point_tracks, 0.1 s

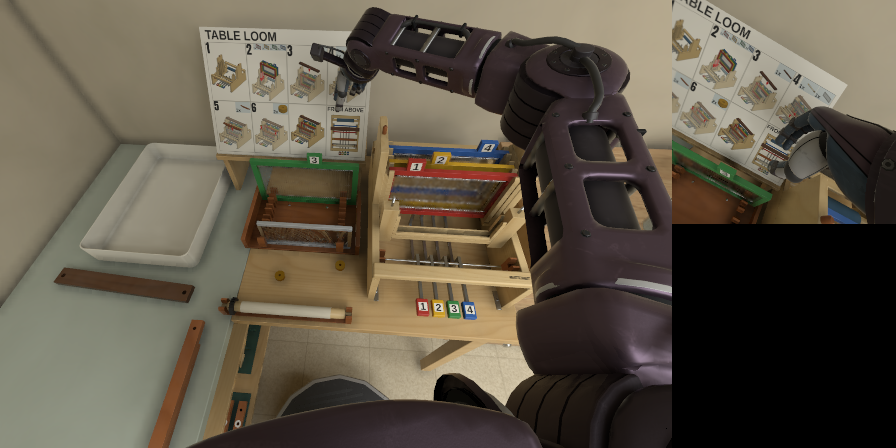R 7 -267 624, -26 52 82, 10 -83 55, 22, tips 13 22 104, 20 56 105, 5 57 105, -8 34 56, -18 33 50. Base. Head -10 56. Camera 1488, 0 -56 -83
0: (355.6, 44.2, 0.527)
1: (337.2, 106.4, 0.613)
2: (339.0, 95.1, 0.636)
3: (0.013, 0.022, 0.104)
4: (0.020, 0.056, 0.105)
5: (0.005, 0.057, 0.105)
6: (-0.008, 0.034, 0.056)
7: (-0.018, 0.033, 0.050)
base: (0.000, 0.000, 0.000)
head: (-0.172, 0.975)

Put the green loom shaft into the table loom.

0: (328.1, 55.0, 0.544)
1: (313.9, 114.2, 0.630)
2: (316.4, 102.8, 0.653)
3: (0.013, 0.021, 0.105)
5: (0.006, 0.058, 0.105)
